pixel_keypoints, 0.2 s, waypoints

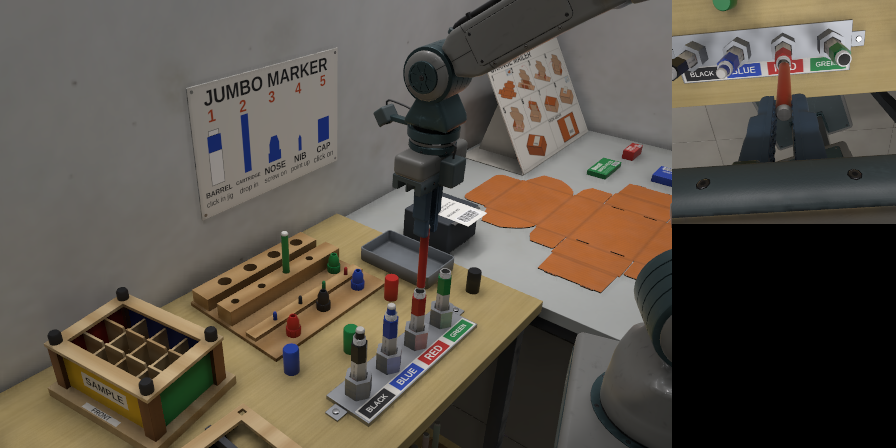R 129 2 882, 0 87 49, 67 -37 65, 12. Camera 652, 0 -87 -49

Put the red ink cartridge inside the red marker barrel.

R595405511582523513592513509
